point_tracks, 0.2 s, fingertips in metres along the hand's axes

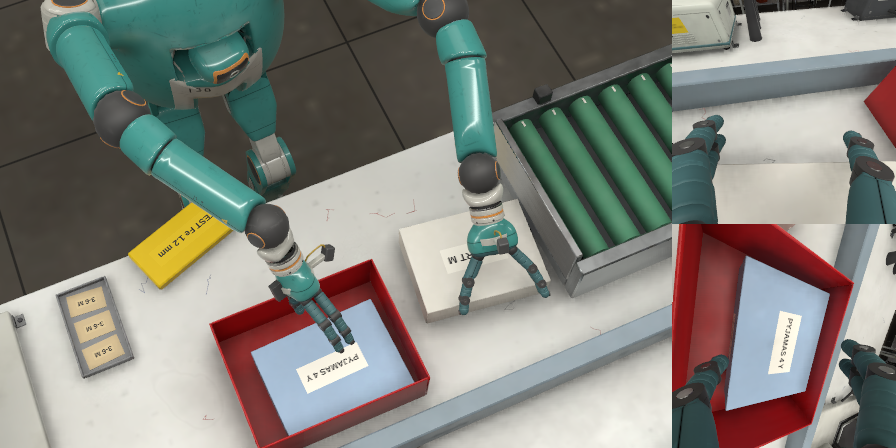R -28 174 1732, 35 73 59, 56 34 -75, 123, tips 0 -71 145, 12 70 147, -12 70 146. L 304 133 1807, 22 95 23, -97 23 -2, 126, tips 0 75 146, 12 -74 147, -12 -74 147. Camera 1767, -2 -45 -89
0: (292.9, 275.0, 1.661)
1: (297.1, 306.3, 1.786)
2: (342.5, 340.6, 1.678)
3 thumb: (0.000, -0.071, 0.145)
4 index: (0.012, 0.070, 0.147)
5 middle: (-0.012, 0.070, 0.146)
10: (490.1, 233.7, 1.780)
11: (463.3, 305.7, 1.806)
12: (541.4, 286.9, 1.809)
13 thumb: (0.000, 0.075, 0.146)
14 index: (0.012, -0.074, 0.147)
15 middle: (-0.012, -0.074, 0.147)

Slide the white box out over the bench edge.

0: (293.0, 275.0, 1.661)
1: (297.2, 306.4, 1.786)
2: (342.4, 340.6, 1.678)
4 index: (0.012, 0.070, 0.146)
10: (489.9, 234.4, 1.780)
11: (463.1, 306.4, 1.806)
12: (541.1, 287.5, 1.809)
